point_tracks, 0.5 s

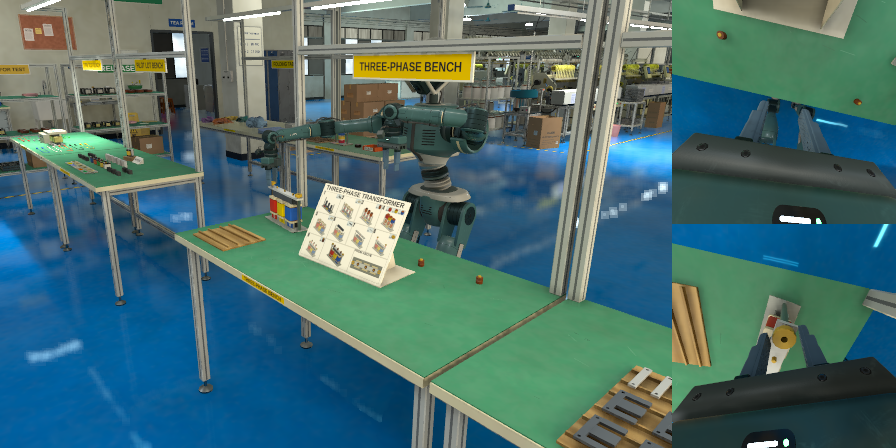R -300 -199 2384, 0 95 30, 43 -27 86, 40. L 211 -219 1950, 0 95 30, -66 -22 72, 43. Base. Camera 1506, 0 -95 -30
0: (270.1, 155.3, 2.348)
1: (267.7, 182.0, 2.359)
2: (274.5, 179.4, 2.410)
10: (391.0, 134.4, 1.914)
11: (384.1, 164.7, 1.972)
12: (396.2, 167.0, 1.927)
base: (0.000, 0.000, 0.000)

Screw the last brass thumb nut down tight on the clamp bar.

0: (270.1, 155.5, 2.348)
1: (271.8, 181.4, 2.375)
2: (270.5, 180.4, 2.394)
